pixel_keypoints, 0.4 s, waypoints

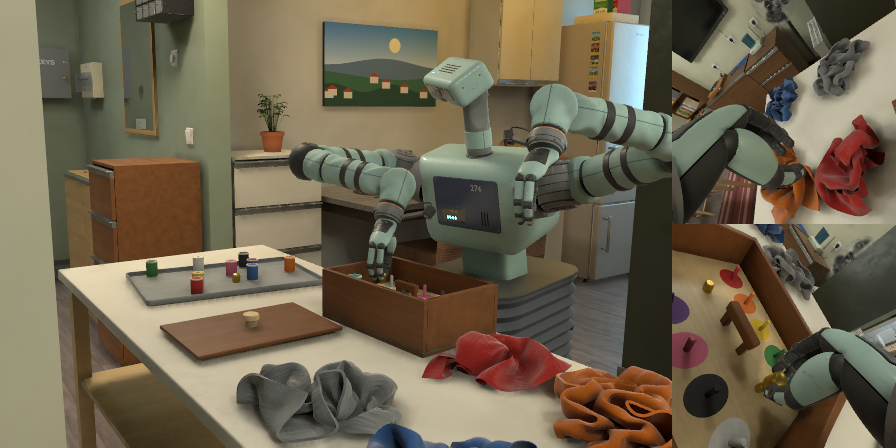R 96 105 1410, 0 98 18, -51 15 -85, 13, tips 13 26 104, 18 52 105, 3 51 106. L 314 -12 1112, -1 98 18, 49 -15 86, 21, tips 12 -23 104, 18 -56 105, 3 -56 105. Base. Camera 442, 0 -98 -17

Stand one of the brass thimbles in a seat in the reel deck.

R546490501547573496542576504t501505499i499497499m500498500 L692378500691485502685490498t500500500 B500499500
